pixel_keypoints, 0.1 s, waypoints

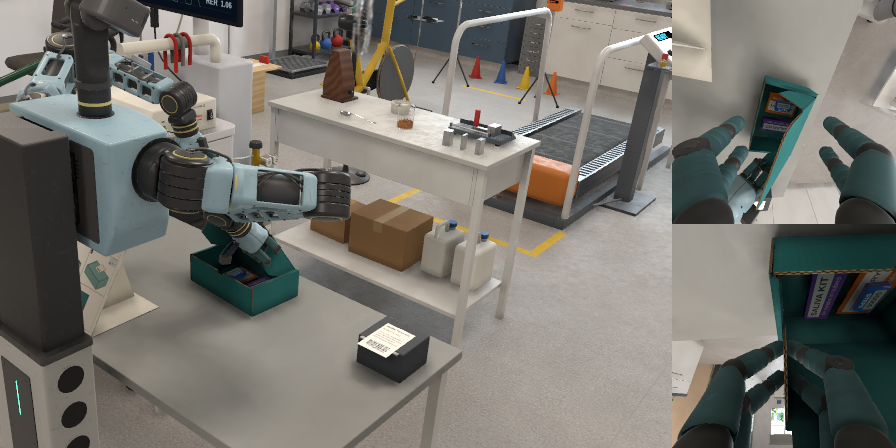R -164 77 1799, 39 51 76, -72 -34 60, 0, tips 18 -5 131, 19 7 130, -19 8 130, -19 -5 130. L -338 -103 1844, 13 86 50, 43 -50 75, 81, tips 19 48 131, 19 -48 131, -19 -49 131, -19 49 131. Base. Camera 968, 7 -91 -41

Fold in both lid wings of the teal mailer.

R408509500436549499428543501t500525485i500467477m500467477r500529479 L382395467402452466368475467i500500500m500501499r500500500 B500500500
